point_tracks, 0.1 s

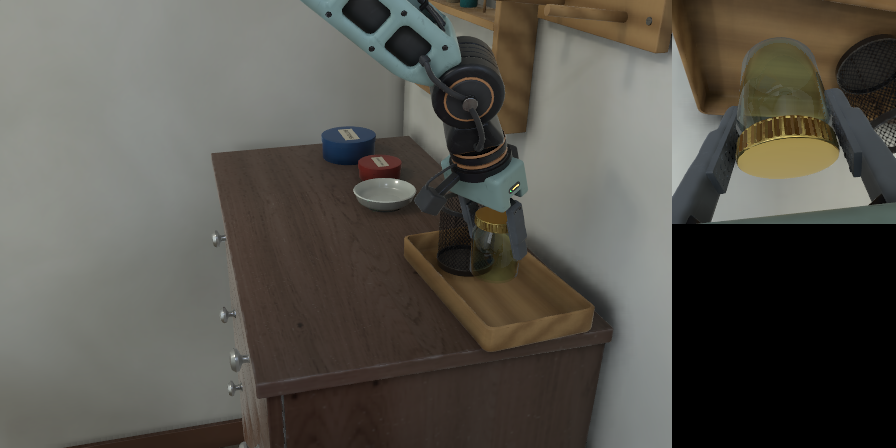R 202 23 846, 29 74 60, -61 -34 72, 58. Camera 487, -1 -90 -43
0: (480.9, 165.3, 0.774)
1: (521.9, 253.3, 0.818)
2: (473.1, 230.8, 0.874)

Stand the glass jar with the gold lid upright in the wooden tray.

0: (488.3, 186.1, 0.797)
1: (525.2, 269.2, 0.844)
2: (483.2, 249.5, 0.893)
